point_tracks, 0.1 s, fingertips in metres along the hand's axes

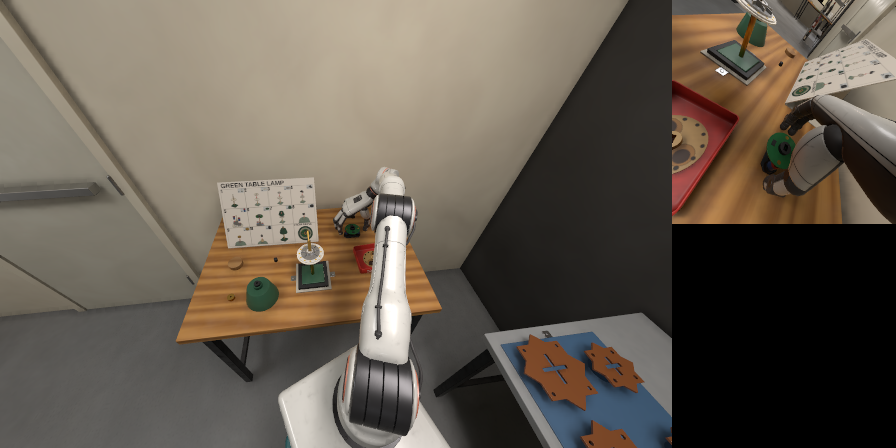R 81 24 1080, -1 73 68, -99 7 -9, 98, tips 21 7 177, 34 126 178, 9 126 178, -14 57 94, -30 56 85. Camera 797, 0 -73 -68
0: (353.5, 208.6, 0.998)
1: (363.9, 227.0, 1.085)
2: (339.8, 228.8, 1.074)
3 thumb: (0.021, 0.007, 0.177)
4 index: (0.034, 0.126, 0.178)
5 middle: (0.009, 0.126, 0.178)
6 ring: (-0.014, 0.057, 0.094)
7 little: (-0.030, 0.056, 0.085)

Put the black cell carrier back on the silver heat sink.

0: (353.4, 211.1, 1.007)
1: (363.6, 229.0, 1.095)
2: (339.8, 230.9, 1.084)
3 thumb: (0.022, 0.007, 0.177)
5 middle: (0.009, 0.125, 0.178)
